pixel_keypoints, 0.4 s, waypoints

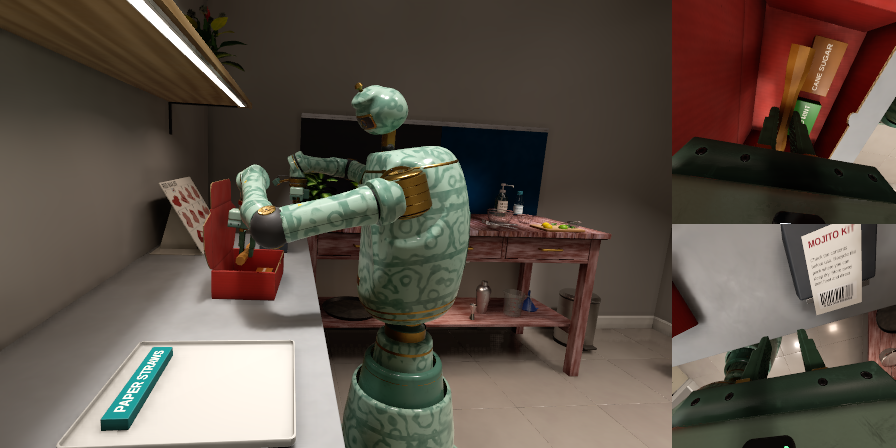R -153 -22 1467, -7 99 16, -3 -16 99, 37. L -261 82 1112, -13 98 17, 99 12 6, 16. Base. Camera 384, 5 -98 -17

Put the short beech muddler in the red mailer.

R461443500459492500460488500 L413514520413574520404572521 B500500500
